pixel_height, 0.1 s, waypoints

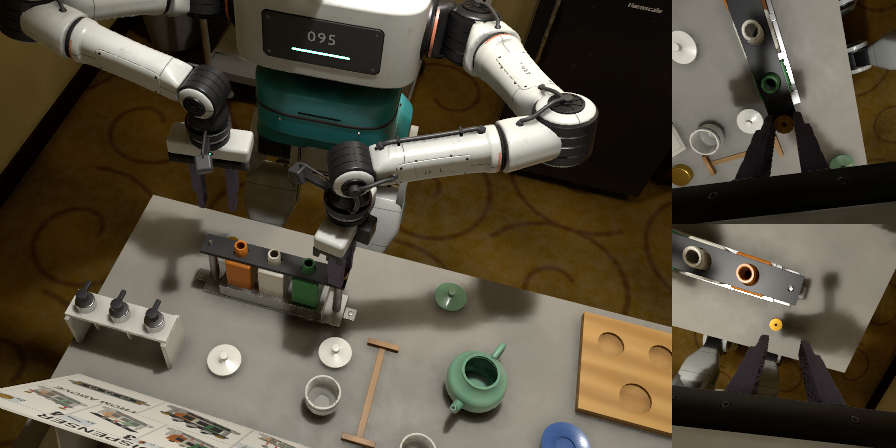R -158 969 750, -1 100 0, -99 -1 12, 42. L 57 973 614, 0 100 0, 42 0 91, 25. Base. Camera 1110, 4 81 59, 100 -5 0

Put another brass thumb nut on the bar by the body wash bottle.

R228224070500494499500 L339270135500502500476 B500500500
